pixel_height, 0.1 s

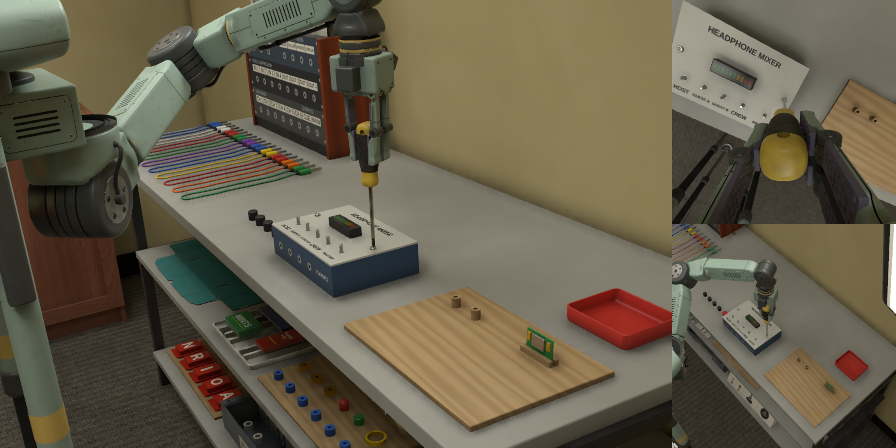R 20 350 1292, -1 100 0, 80 0 -60, 30. Base. Camera 576, -3 34 94, 100 8 0

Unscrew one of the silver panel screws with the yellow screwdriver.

R367148226500558499488 B500500500
